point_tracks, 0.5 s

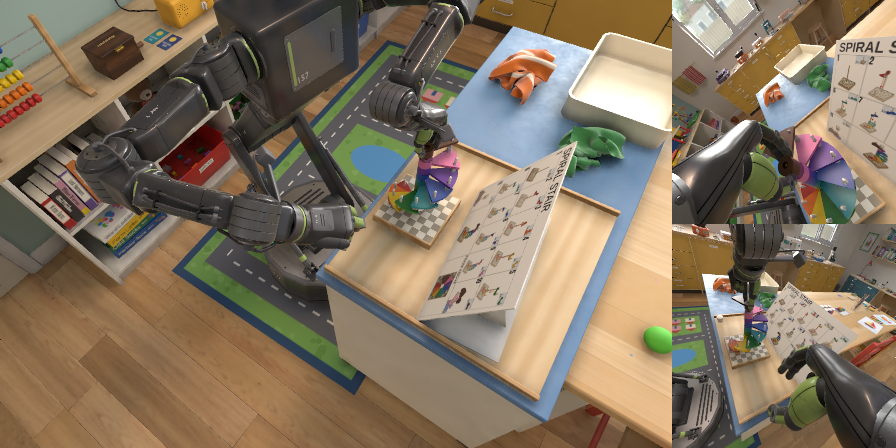R -8 6 786, 2 22 98, 99 -14 1, 46, tips 15 17 125, 24 78 126, 6 77 125, -10 41 66, -21 39 60. L 200 -167 917, 12 52 85, -66 67 -32, 23, tips 14 -26 124, 24 -64 125, 6 -65 125, -10 -43 56, -22 -42 51. Base. Camera 1713, -6 -54 -84
0: (328.3, 210.1, 0.669)
1: (312.9, 228.5, 0.786)
2: (348.0, 223.5, 0.786)
3: (0.015, 0.017, 0.125)
4: (0.024, 0.078, 0.126)
5: (0.006, 0.077, 0.125)
6: (-0.010, 0.041, 0.066)
7: (-0.021, 0.039, 0.060)
10: (431.4, 104.1, 0.816)
11: (421.2, 152.1, 0.910)
12: (433.0, 139.9, 0.924)
13: (0.014, -0.026, 0.124)
14: (0.024, -0.064, 0.125)
15: (0.006, -0.065, 0.125)
16: (-0.010, -0.043, 0.056)
17: (-0.022, -0.042, 0.051)
base: (0.000, 0.000, 0.000)

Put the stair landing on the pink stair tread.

0: (328.3, 210.0, 0.669)
1: (312.9, 228.4, 0.786)
2: (348.0, 223.4, 0.786)
3: (0.015, 0.016, 0.124)
5: (0.006, 0.078, 0.125)
10: (430.5, 108.7, 0.825)
11: (422.5, 153.5, 0.923)
12: (429.8, 145.6, 0.932)
13: (0.015, -0.035, 0.122)
14: (0.023, -0.061, 0.125)
15: (0.006, -0.060, 0.123)
17: (-0.021, -0.042, 0.051)
